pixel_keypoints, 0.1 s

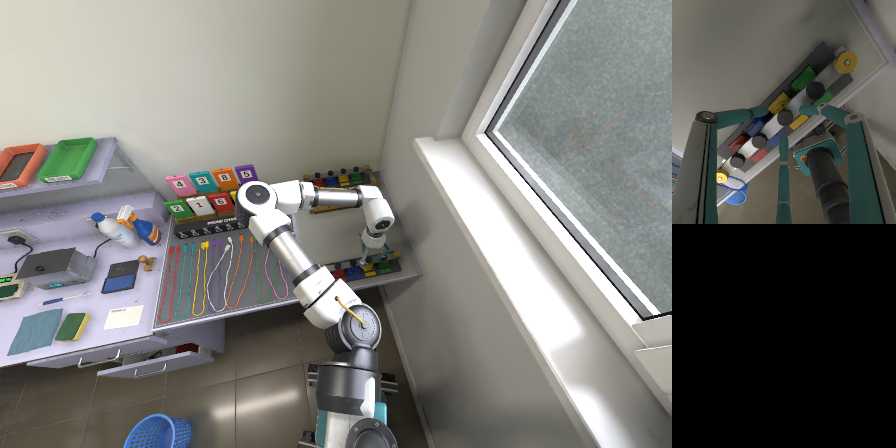R 131 135 1016, 0 55 83, 46 74 -49, 54, tips 0 -34 199, 29 16 200, -29 16 200. Base. Head -84 56. Camera 997, 0 -55 -83

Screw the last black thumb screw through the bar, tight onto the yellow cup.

R534513462524525469537550463t500498500i503501500m498502500 B500500500 E500500
